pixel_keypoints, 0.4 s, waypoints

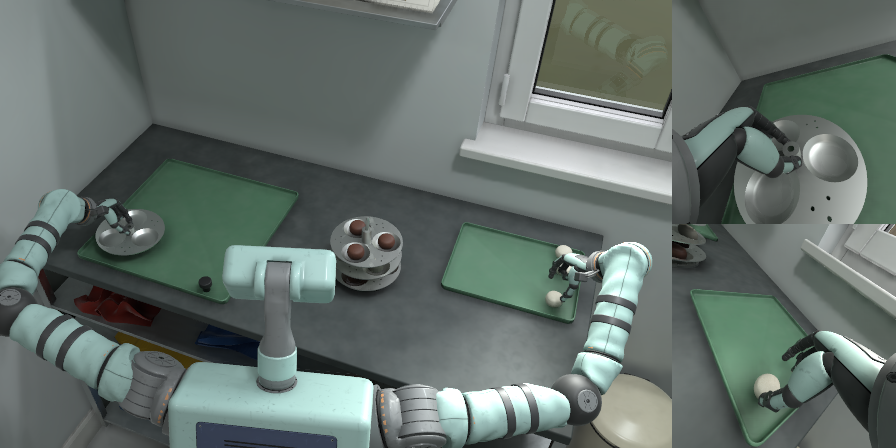R 488 136 1458, -28 73 62, -14 -68 72, 36, tips 13 6 104, 13 73 105, 6 37 62. L -505 6 1612, 48 64 59, -1 68 -73, 9, tips 13 -23 104, 13 -52 105, 6 -38 53. Base. Camera 1155, 0 -73 -68

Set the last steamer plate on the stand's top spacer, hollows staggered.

R747533500725607498714575502t500500500i500500501m500500500 L318428478348489476350480471t501490498i502510497m500500500 B500500500
